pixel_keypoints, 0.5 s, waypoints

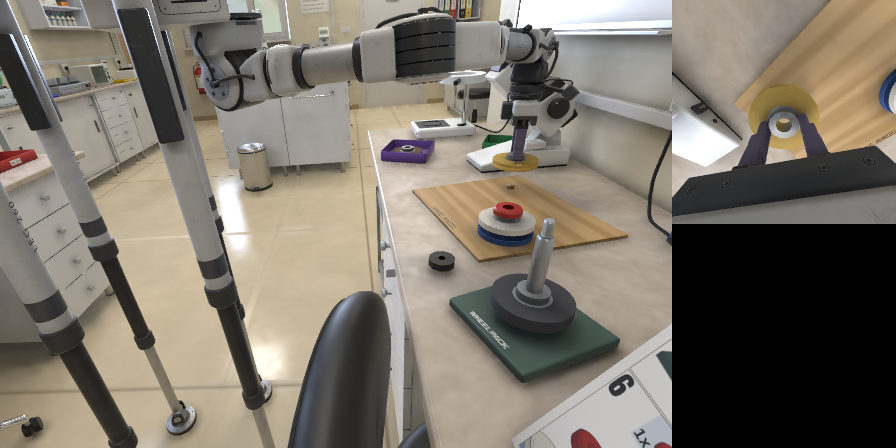R 429 -173 838, 8 88 47, -35 47 -81, 40. Base. Camera 1140, -8 -88 -47

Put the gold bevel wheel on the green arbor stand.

R696253391684340397687348402
